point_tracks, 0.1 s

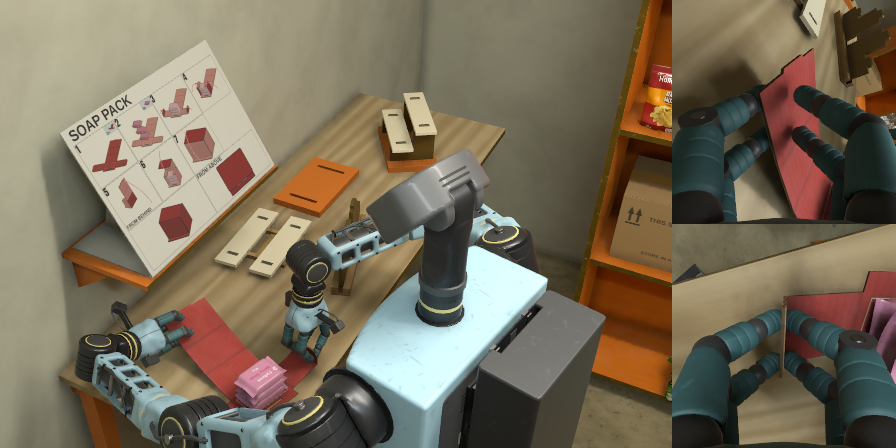R -61 254 1633, -4 83 56, -66 40 -64, 0, tips 19 -6 130, 19 6 131, -19 5 130, -19 -8 128. L -316 212 1635, 50 -12 86, 68 -55 -48, 13, tips 19 15 131, 19 -15 132, -19 -14 131, -19 15 131. Base. Camera 2021, -1 -80 -60
0: (306.1, 303.6, 1.565)
1: (308.1, 347.2, 1.639)
2: (301.3, 352.2, 1.626)
3: (0.019, -0.006, 0.130)
4: (0.019, 0.006, 0.131)
5: (-0.019, 0.005, 0.130)
6: (-0.019, -0.008, 0.128)
10: (134.9, 343.1, 1.533)
11: (182.4, 324.3, 1.627)
12: (172.7, 332.4, 1.643)
13: (0.019, 0.015, 0.131)
14: (0.019, -0.015, 0.132)
15: (-0.019, -0.014, 0.131)
16: (-0.019, 0.015, 0.131)
base: (0.000, 0.000, 0.000)

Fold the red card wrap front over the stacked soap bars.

0: (306.0, 303.7, 1.565)
1: (308.0, 347.3, 1.639)
2: (301.2, 352.2, 1.626)
3: (0.019, 0.012, 0.121)
4: (0.019, -0.020, 0.114)
5: (-0.019, -0.017, 0.116)
6: (-0.019, 0.010, 0.118)
10: (136.4, 346.8, 1.517)
11: (185.6, 323.1, 1.606)
12: (174.9, 326.1, 1.624)
14: (0.019, -0.013, 0.131)
